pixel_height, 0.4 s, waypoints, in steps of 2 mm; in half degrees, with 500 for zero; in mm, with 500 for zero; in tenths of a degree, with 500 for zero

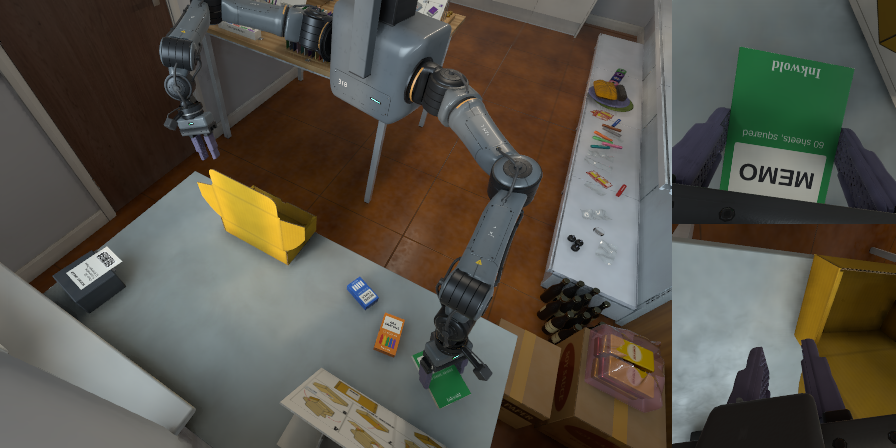R -346 744 833, 24 93 -29, 95 -29 -14, 30. L 308 866 229, 10 96 -26, -93 0 -37, 87. Base. Camera 1705, 5 79 61, 100 -6 0

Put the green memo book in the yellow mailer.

R209153480500500500500 L405318432501524500488 B500500500
